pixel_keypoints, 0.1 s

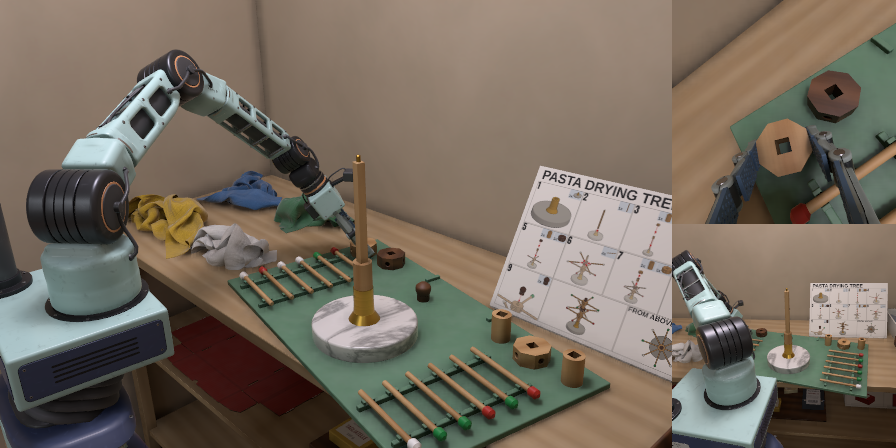R 62 46 1623, 58 71 40, 18 37 -91, 59. Base. Camera 700, -5 -92 -38

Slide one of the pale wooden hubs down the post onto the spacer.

R495457493521505490527522495 B500500500
